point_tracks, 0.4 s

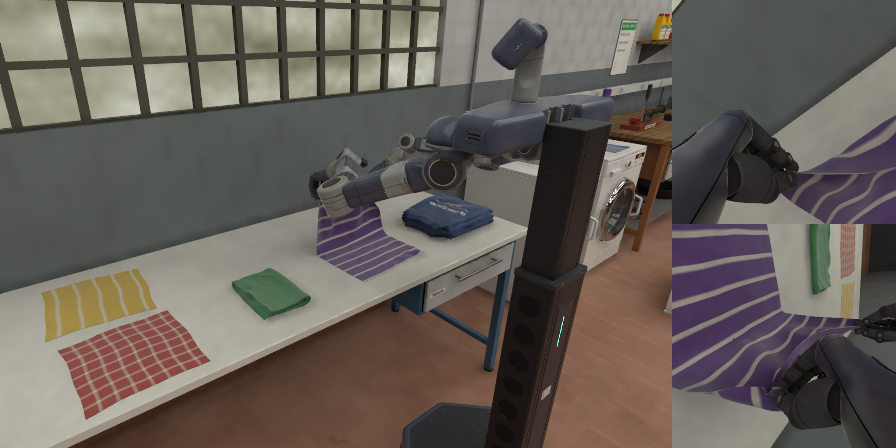R 147 -129 1842, -39 53 76, -55 53 -65, 0, tips 15 48 121, 16 59 126, 3 55 124, -13 51 122, -28 53 109. L -50 -104 1697, -17 81 57, 60 54 -59, 0, tips 14 -41 125, 21 -51 126, 4 -49 124, -12 -47 122, -28 -49 109. Base. Camera 1611, 0 -92 -40
0: (385.5, 172.6, 1.751)
1: (372.7, 189.7, 1.848)
2: (370.3, 192.1, 1.835)
3: (0.015, 0.048, 0.121)
4: (0.016, 0.059, 0.126)
5: (0.003, 0.055, 0.124)
6: (-0.013, 0.051, 0.122)
7: (-0.028, 0.053, 0.109)
10: (326.5, 166.5, 1.629)
11: (323.1, 196.2, 1.691)
12: (319.9, 193.5, 1.703)
13: (0.014, -0.041, 0.125)
14: (0.021, -0.051, 0.126)
15: (0.004, -0.049, 0.124)
16: (-0.012, -0.047, 0.122)
17: (-0.028, -0.049, 0.109)
base: (0.000, 0.000, 0.000)

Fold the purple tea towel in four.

0: (385.7, 173.0, 1.751)
1: (372.9, 190.0, 1.849)
2: (370.5, 192.4, 1.836)
3: (0.019, 0.071, 0.108)
4: (0.020, 0.038, 0.117)
5: (0.004, 0.048, 0.121)
10: (326.5, 166.9, 1.629)
11: (323.1, 196.6, 1.691)
12: (320.0, 193.9, 1.703)
13: (0.020, -0.077, 0.105)
14: (0.019, -0.030, 0.115)
15: (0.005, -0.041, 0.120)
17: (-0.028, -0.050, 0.109)
